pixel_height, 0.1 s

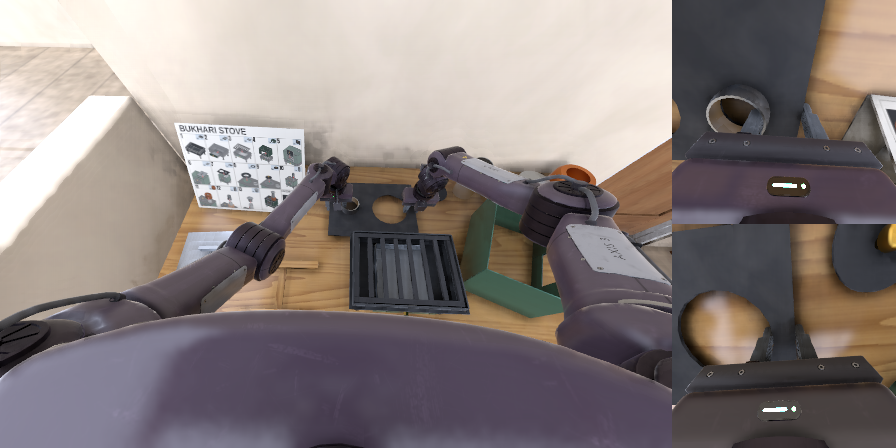R 284 709 473, 0 99 14, 100 1 -4, 31. L 0 712 485, 0 100 5, -100 0 4, 48. Base. Camera 725, 0 87 50, 100 0 0

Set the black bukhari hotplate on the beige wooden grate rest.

R410208017500500500488 L336206015500500500490 B500500500
